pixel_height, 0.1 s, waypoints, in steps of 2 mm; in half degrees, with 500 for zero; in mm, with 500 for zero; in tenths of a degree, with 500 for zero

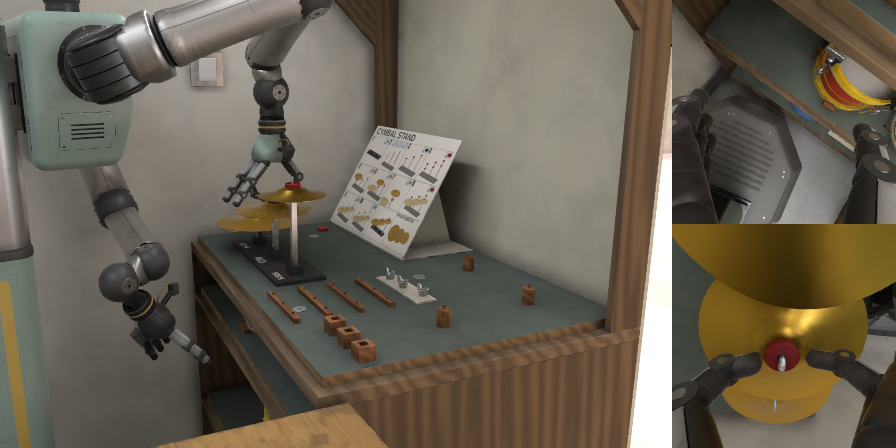R -139 290 1408, 0 100 0, -83 0 -55, 36, tips 0 -28 129, 23 100 131, 0 26 131, -23 102 129. L -341 604 1301, 36 83 42, 81 -6 -58, 126, tips 0 76 145, 23 -74 147, 0 -74 147, -23 -74 147. Base. Camera 1254, 0 24 97, 100 1 0

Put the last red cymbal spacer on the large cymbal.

R291177505500515500501t500500500i500501499m500500500r500500500 L180351325500500500500 B501501500
